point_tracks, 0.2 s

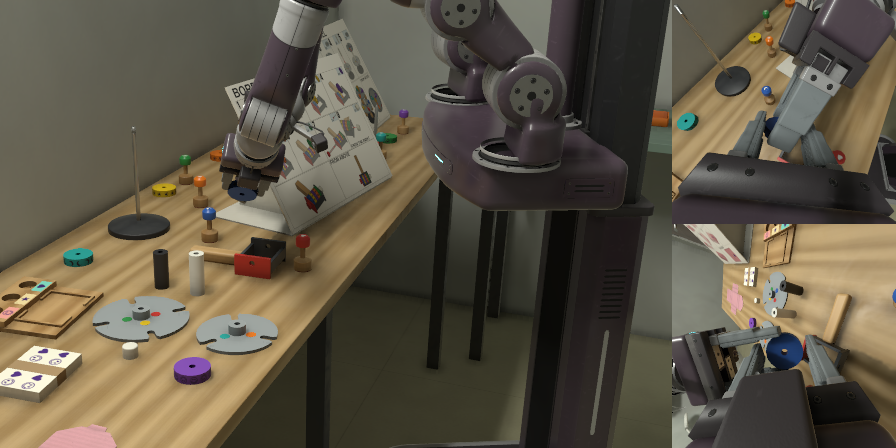R -157 -65 1536, -37 81 -46, -22 40 89, 59. L -154 -69 1525, -22 37 90, 97 19 16, 49. Base. Camera 643, 2 -93 -36
0: (270.5, 130.3, 1.591)
1: (245.2, 173.9, 1.501)
2: (239.3, 194.6, 1.572)
10: (253.6, 150.5, 1.417)
11: (263.7, 186.0, 1.531)
12: (223.1, 178.0, 1.520)
base: (0.000, 0.000, 0.000)

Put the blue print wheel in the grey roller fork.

0: (270.6, 130.1, 1.591)
1: (245.7, 172.5, 1.497)
2: (239.1, 195.5, 1.576)
10: (253.6, 150.4, 1.417)
11: (262.6, 185.8, 1.530)
12: (224.2, 178.3, 1.520)
